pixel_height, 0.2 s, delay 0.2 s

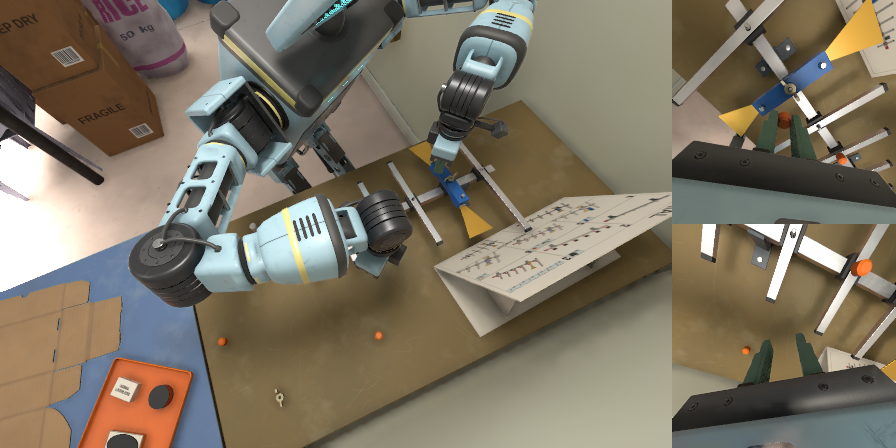R 36 626 195, 0 100 1, 52 -1 86, 33. L 196 619 430, 1 100 1, -44 1 -90, 18. Base. Camera 779, -8 91 41, 100 9 0

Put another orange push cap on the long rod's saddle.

R349296136500518500500 L418187138500500500482
